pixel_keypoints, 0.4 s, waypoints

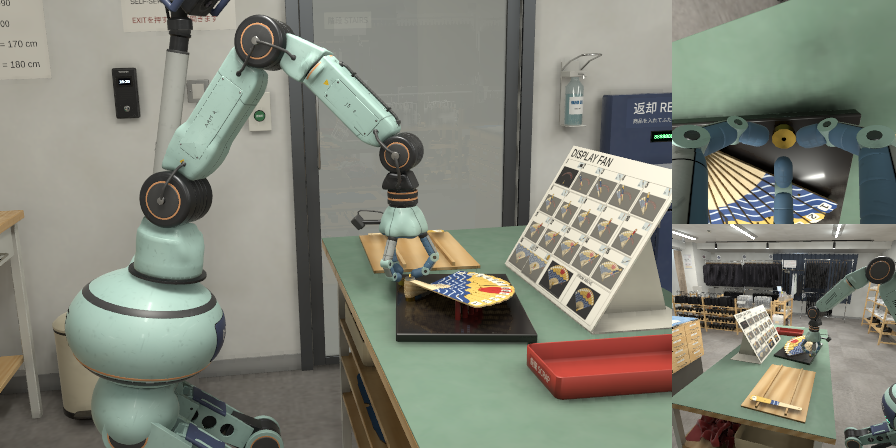R 137 108 1401, 4 97 22, 62 -20 76, 29, tips 0 -24 133, 19 11 132, -19 10 132. Base. Camera 452, -3 -97 -22

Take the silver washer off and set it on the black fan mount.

R569463459561560457577550462t500501499i500500500m499501501 B499500500
